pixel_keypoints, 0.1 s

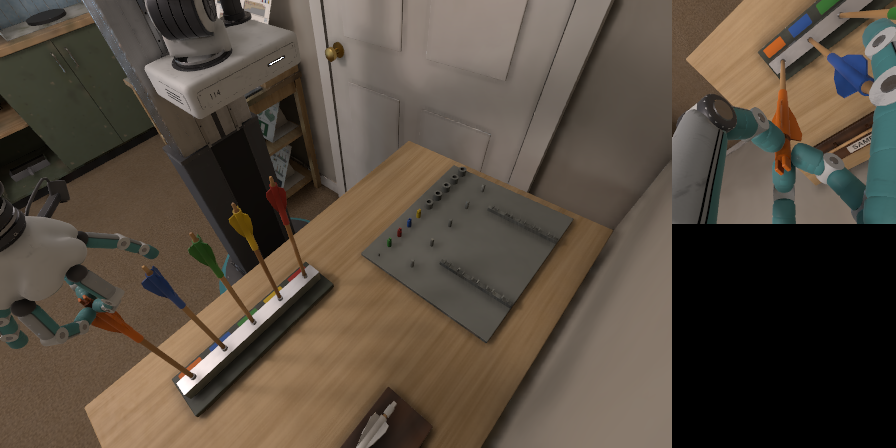R -313 107 445, 12 64 76, 69 50 -53, 11, tips 0 -13 132, 89 -29 145, 8 11 133, -9 12 132, -89 -29 145. Base. Camera 718, -11 -64 -76

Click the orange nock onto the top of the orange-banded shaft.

R186542500256607505265636495t500495500i503499499m502503500r498503500l497499499 B500500500
